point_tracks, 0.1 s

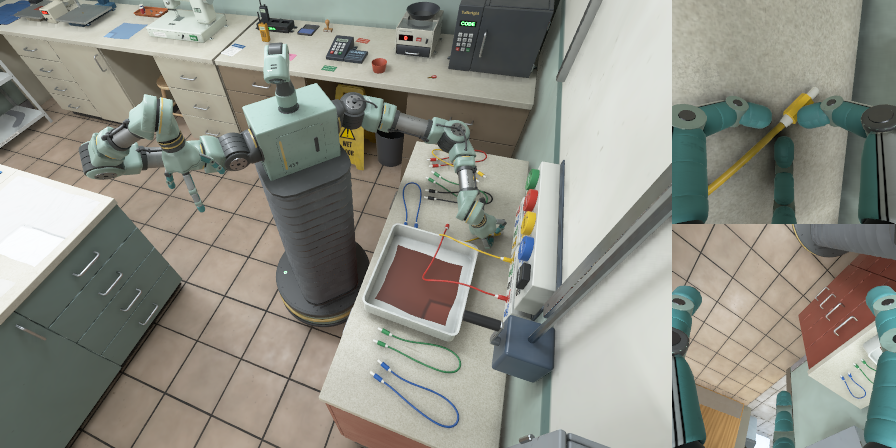R -386 -103 991, 8 60 79, 98 10 -18, 142, tips 0 -82 147, 71 41 147, -71 41 147. L 583 42 1327, 62 36 70, 75 -54 -39, 25, tips 0 21 133, 18 -10 133, -18 -10 132. Base. Camera 1132, -8 -60 -79
0: (178.3, 153.3, 0.896)
1: (170.9, 183.7, 1.005)
2: (223.7, 188.3, 0.976)
3: (0.000, -0.082, 0.147)
4: (0.071, 0.041, 0.147)
5: (-0.071, 0.041, 0.147)
10: (480.3, 222.7, 1.243)
11: (496.6, 231.0, 1.318)
12: (485.5, 237.4, 1.335)
13: (0.000, 0.021, 0.133)
14: (0.018, -0.010, 0.133)
15: (-0.018, -0.010, 0.132)
base: (0.000, 0.000, 0.000)

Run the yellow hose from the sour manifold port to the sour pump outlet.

0: (178.2, 153.3, 0.896)
1: (170.9, 183.8, 1.005)
2: (223.7, 188.3, 0.976)
10: (480.3, 222.8, 1.243)
11: (496.2, 231.3, 1.319)
12: (486.0, 237.2, 1.335)
13: (0.000, 0.018, 0.133)
14: (0.015, -0.009, 0.133)
15: (-0.016, -0.009, 0.133)
